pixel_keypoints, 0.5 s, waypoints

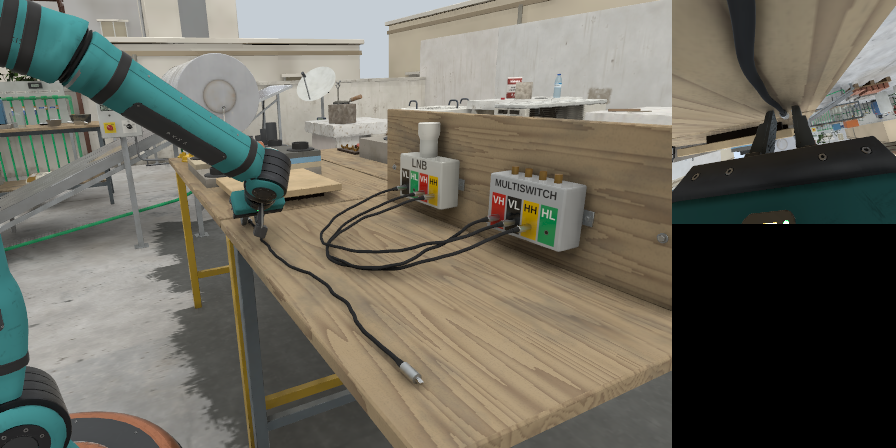R -205 -12 1078, -32 38 87, -90 16 -40, 23. Camera 317, -3 -95 -30

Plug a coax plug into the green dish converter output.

R423459500419490496411492504
